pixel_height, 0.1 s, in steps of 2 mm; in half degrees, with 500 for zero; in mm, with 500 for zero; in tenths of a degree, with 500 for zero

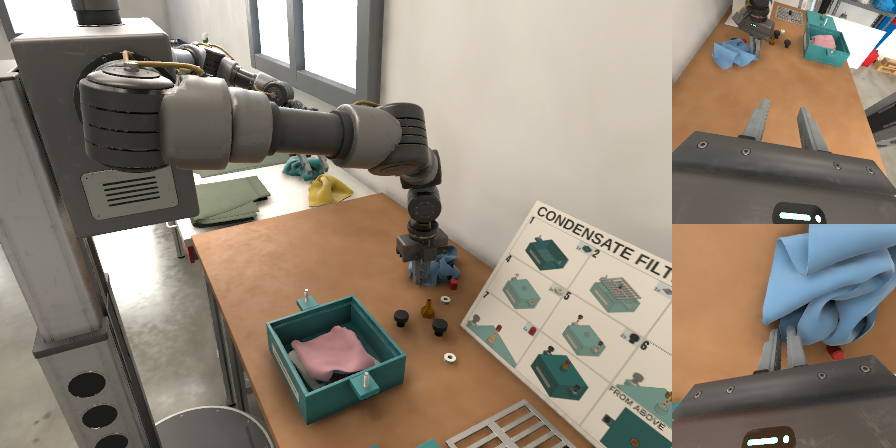R 204 621 852, 6 100 2, 96 -6 27, 10. L -55 446 1131, 34 50 -80, -92 0 -40, 40. Base. Camera 1454, 0 48 88, 100 0 0

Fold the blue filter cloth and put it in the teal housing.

R420277415500500500501 L316167504 B500500500
